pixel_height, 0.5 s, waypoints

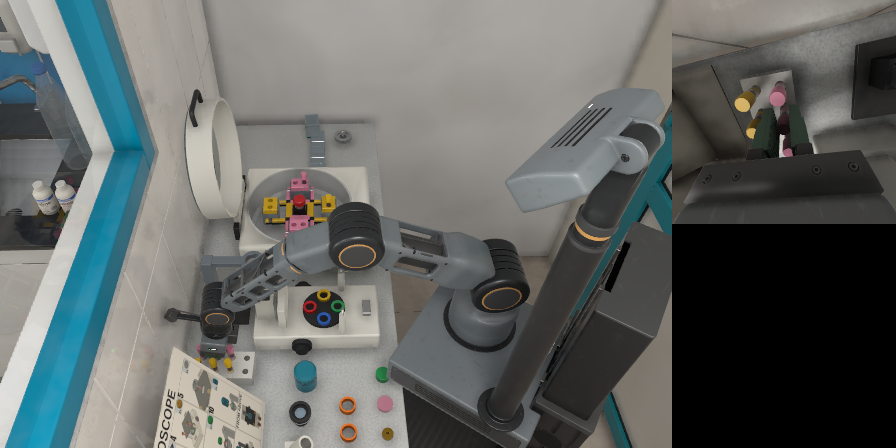R -284 1147 642, -21 98 1, 1 -1 100, 16. Base. Camera 1228, 0 75 67, 100 0 0

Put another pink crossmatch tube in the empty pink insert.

R212343099500500500496 B500500500
